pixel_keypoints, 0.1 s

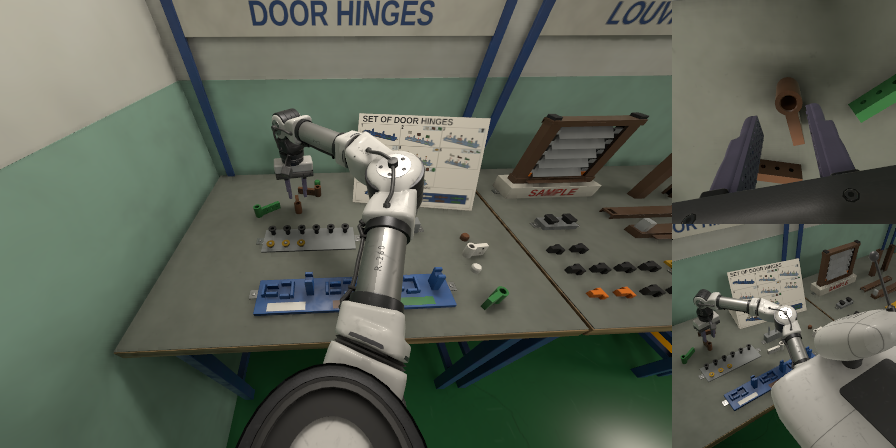R -127 -101 741, 0 72 70, -98 13 -14, 36. Base. Camera 519, 0 -72 -69

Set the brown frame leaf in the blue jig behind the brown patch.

R456416522 B500500500
